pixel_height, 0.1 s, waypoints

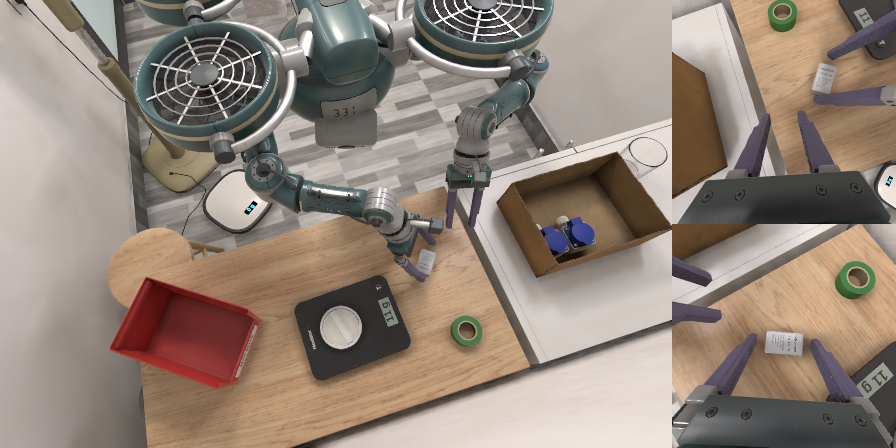R 159 808 247, 49 85 -19, -36 0 -93, 80. L 239 777 324, 2 85 -53, -100 0 -3, 40. Camera 838, -5 92 39, 100 6 0

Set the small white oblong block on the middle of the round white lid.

R425260019500500500490 L459221060499500500500
